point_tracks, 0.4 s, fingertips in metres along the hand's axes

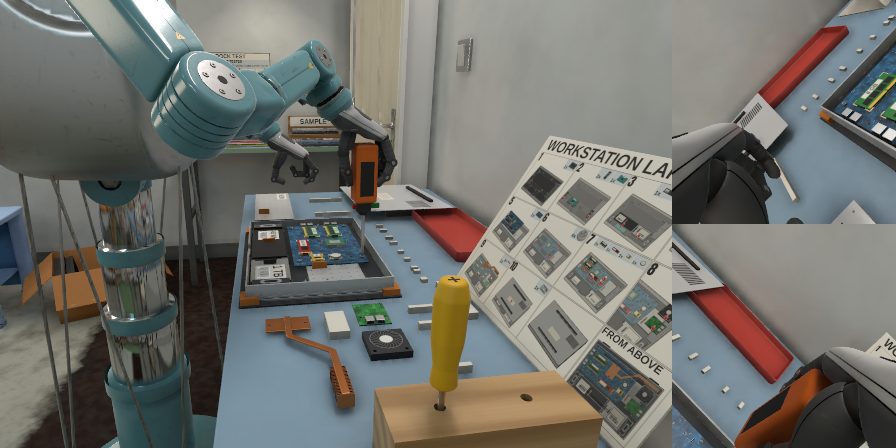R 53 -84 845, 0 95 31, 97 -7 23, 36, tips 15 20 124, 21 71 125, 4 71 125. L -108 -99 1176, 0 96 29, -100 2 -7, 28, tips 16 -17 107, 16 -77 107, 6 -44 74. Base. Camera 348, 0 -95 -30
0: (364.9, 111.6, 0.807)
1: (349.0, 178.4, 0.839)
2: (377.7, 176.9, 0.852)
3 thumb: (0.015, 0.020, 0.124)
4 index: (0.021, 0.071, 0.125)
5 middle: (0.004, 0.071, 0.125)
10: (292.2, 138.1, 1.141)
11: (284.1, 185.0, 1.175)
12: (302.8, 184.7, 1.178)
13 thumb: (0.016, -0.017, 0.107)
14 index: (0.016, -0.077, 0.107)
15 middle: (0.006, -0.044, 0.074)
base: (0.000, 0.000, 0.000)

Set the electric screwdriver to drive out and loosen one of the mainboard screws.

0: (365.0, 109.2, 0.806)
1: (352.9, 176.1, 0.839)
2: (374.0, 175.0, 0.848)
3 thumb: (0.018, 0.049, 0.116)
4 index: (0.020, 0.051, 0.120)
5 middle: (0.004, 0.061, 0.122)
10: (292.3, 138.0, 1.141)
11: (284.2, 185.0, 1.175)
12: (302.8, 184.7, 1.178)
14 index: (0.016, -0.076, 0.108)
